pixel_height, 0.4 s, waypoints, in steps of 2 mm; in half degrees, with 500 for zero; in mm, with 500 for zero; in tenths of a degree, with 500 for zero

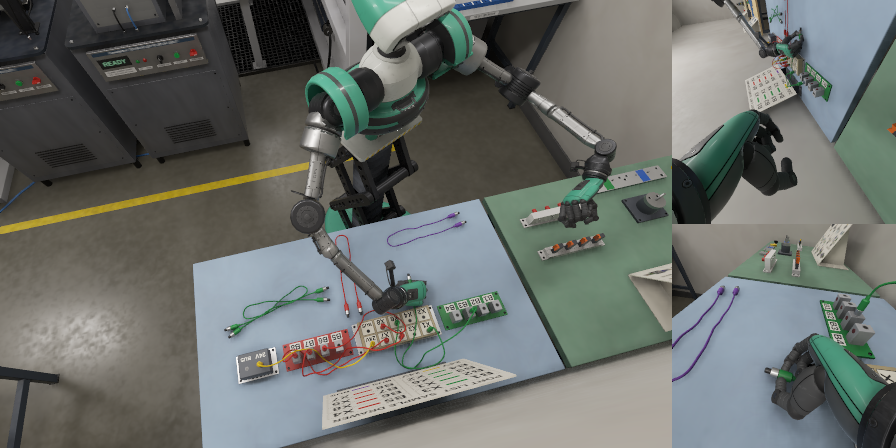R 217 1173 398, 1 87 49, 100 -1 1, 3, tips 19 32 107, 19 55 110, 6 45 63, -10 43 56, -22 42 50. L 675 931 476, 23 51 -83, 97 -1 25, 15, tips 17 -26 106, 17 -68 108, 6 -43 74, -10 -40 66, -21 -39 59. Base. Camera 2021, -3 88 47, 100 3 0

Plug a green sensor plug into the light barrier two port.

R411278441500500500497t499504496i502488493m500499500r500500499l500500500 L581226545500500500499t500501500i500500500m500500500r500500500l500500499 B500500500
